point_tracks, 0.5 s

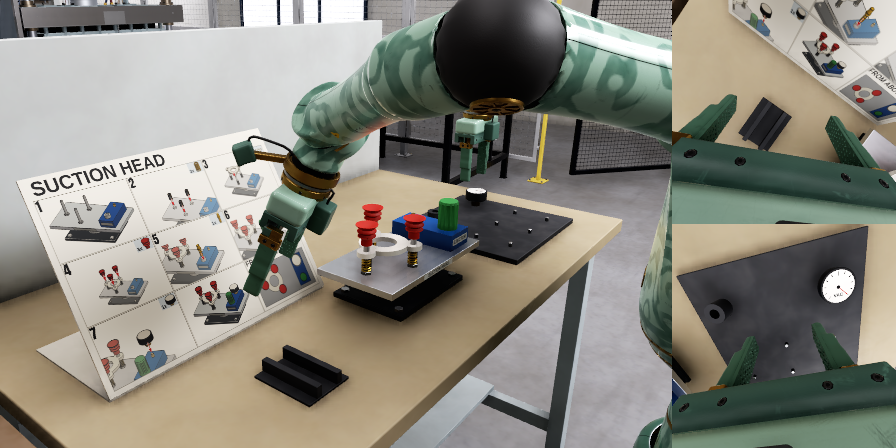R 304 -115 1347, 0 94 34, 62 -27 73, 66. L -83 53 798, -37 82 43, 28 -34 90, 110. Base. Camera 482, 0 -94 -35
0: (476.7, 116.5, 1.306)
1: (463.4, 174.9, 1.315)
2: (481.4, 166.8, 1.379)
10: (303.8, 185.9, 0.747)
11: (288.5, 245.4, 0.856)
12: (251.4, 285.2, 0.739)
base: (0.000, 0.000, 0.000)

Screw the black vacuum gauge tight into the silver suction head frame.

0: (481.1, 121.8, 1.387)
1: (474.0, 177.5, 1.391)
2: (479.9, 168.3, 1.466)
10: (303.5, 186.1, 0.746)
11: (288.3, 245.6, 0.856)
12: (251.2, 285.4, 0.739)
